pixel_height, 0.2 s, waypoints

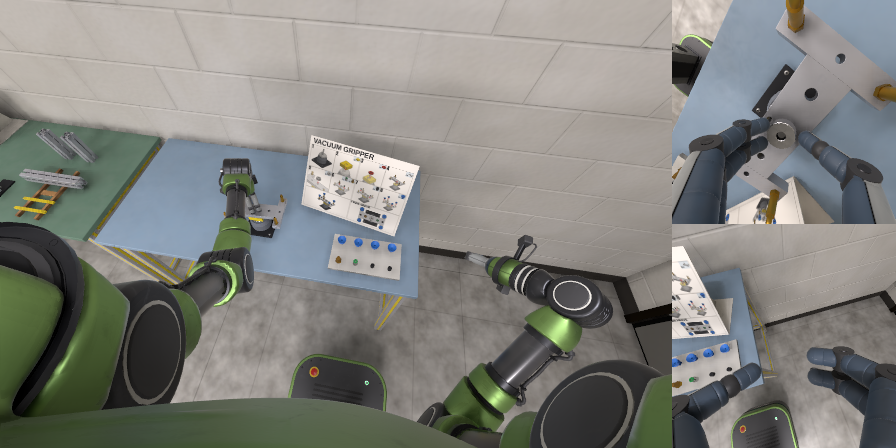R 397 637 277, 23 80 56, 93 -1 -37, 44, tips 0 -31 129, 12 30 131, -12 30 131. L -310 838 594, 6 99 -12, -39 14 91, 31, tips 0 24 145, 12 -24 146, -12 -25 147. Base. Camera 969, 0 85 52, 100 0 0

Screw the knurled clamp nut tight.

R491260332500500500499t500500500i500500500m500500500 L253204131500496500499t500500500i500500500m500500500 B500500500
